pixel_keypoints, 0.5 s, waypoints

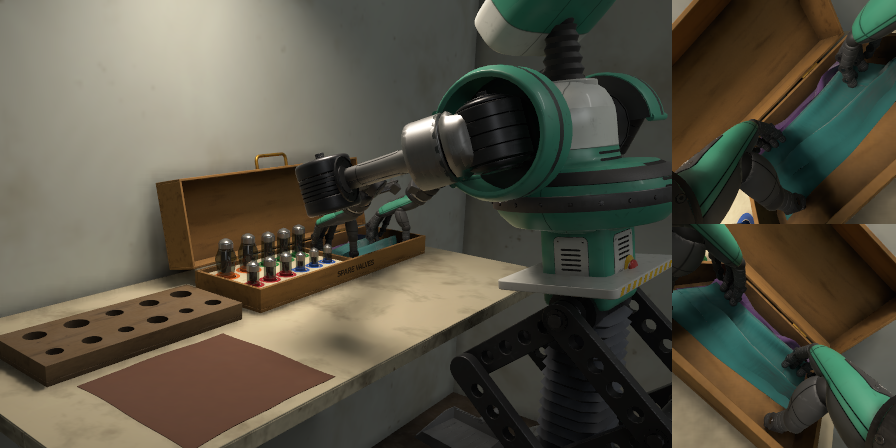R 134 51 1676, -5 98 21, -89 -15 44, 76, tips 15 4 125, 21 91 125, 5 98 124, -13 90 122, -27 90 109. L 7 75 1545, -3 98 22, 65 18 -73, 81, tips 15 2 124, 21 -94 125, 4 -94 126, -13 -93 122, -28 -93 108. Base. Camera 1209, 2 -98 -21

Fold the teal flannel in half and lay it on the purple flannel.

R552460503565532503533524501t500499500i500501500m500493501r500501500l500503499 L503471500517554498487539502t500501500i500497500m501491499r500495500l500494498 B500500500
